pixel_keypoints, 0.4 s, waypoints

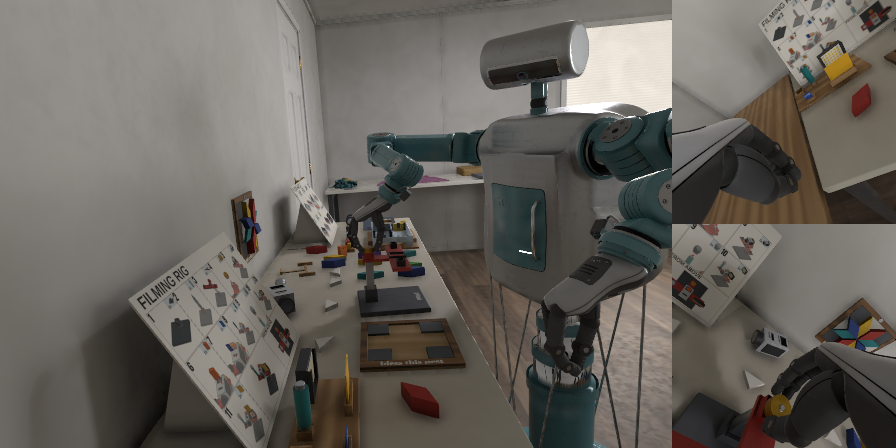R 85 60 1158, 6 98 19, -98 2 20, 26, tips 14 25 124, 24 64 125, 7 69 126. L 299 172 551, 8 98 19, 97 -13 23, 0, tips 14 -44 124, 24 -51 125, 6 -53 125. Base. Camera 454, -8 -98 -19

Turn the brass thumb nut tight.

R529454497543521495518521499t501489500i500513500m499509500 L736566500t501497499i500502500m500502500 B500500500
